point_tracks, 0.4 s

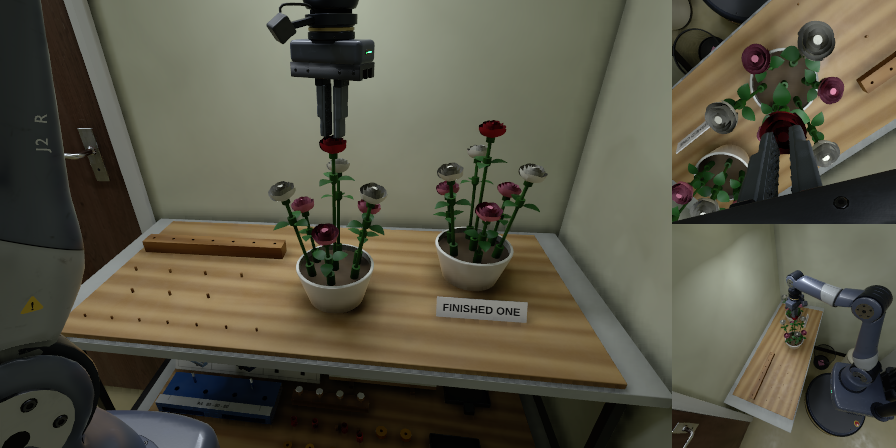R -5 -145 561, 1 88 48, -87 -23 44, 12. Base. Camera 477, -4 -88 -48
0: (330.5, 39.3, 0.503)
1: (341.0, 128.7, 0.554)
2: (322.7, 126.2, 0.568)
base: (0.000, 0.000, 0.000)

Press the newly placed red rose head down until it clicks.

0: (326.2, 7.7, 0.464)
1: (338.5, 107.0, 0.514)
2: (318.9, 105.1, 0.528)
